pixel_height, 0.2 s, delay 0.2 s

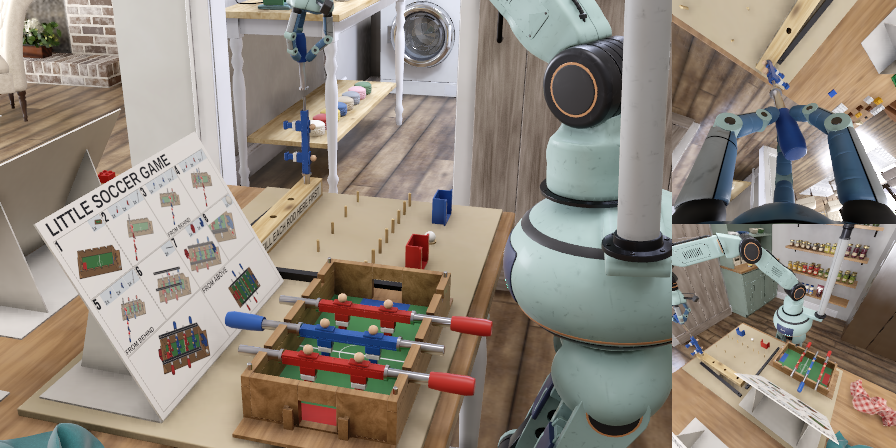R -74 325 1682, -19 98 2, -97 -19 15, 16, tips 0 -15 146, 14 8 146, -15 9 145. Base. Camera 661, -1 39 92, 100 2 0

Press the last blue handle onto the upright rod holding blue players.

R303056330500500505485t500520489i476486484m523485483
